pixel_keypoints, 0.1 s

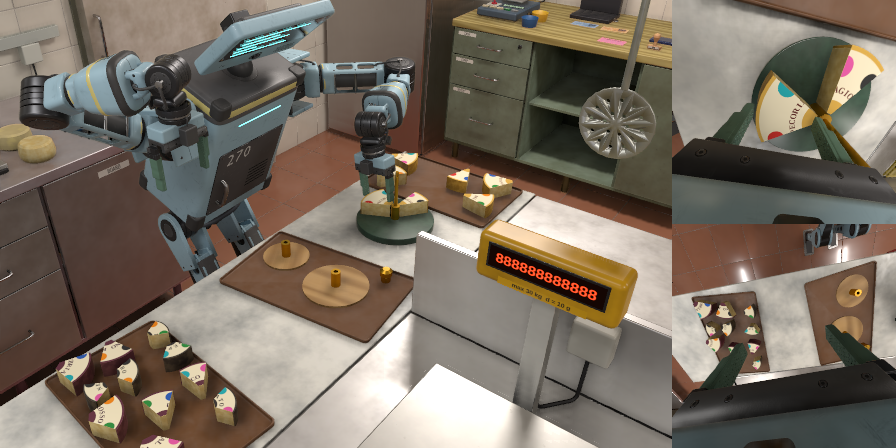R -318 -106 1351, 1 84 54, 58 -44 68, 110. L 120 -85 1850, 13 89 44, 72 22 -66, 80. Base. Camera 1003, -1 -84 -54

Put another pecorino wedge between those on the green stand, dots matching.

R339343500 L538386502558451498526440505
